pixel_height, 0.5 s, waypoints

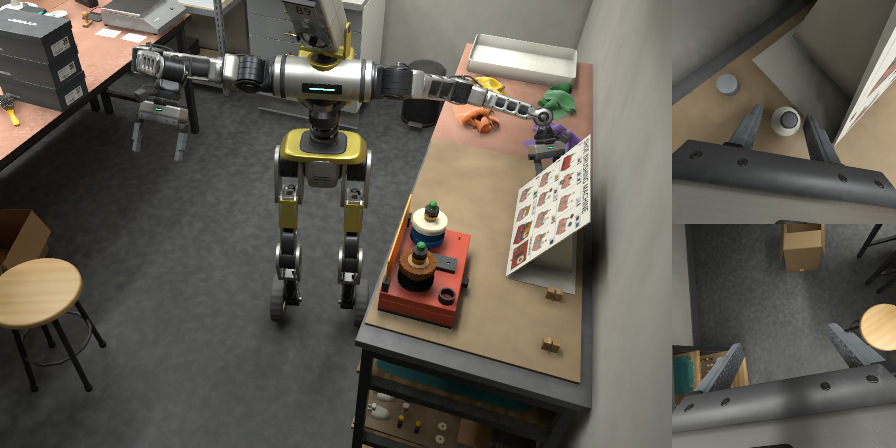R -429 881 1227, -18 82 -54, -95 0 31, 110. L 750 1173 1536, 18 82 -54, -95 1 -30, 54. Base. Camera 1232, 2 67 74, 100 -3 0

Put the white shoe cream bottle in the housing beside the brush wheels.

R156151351 L548178061500500500468 B500500500
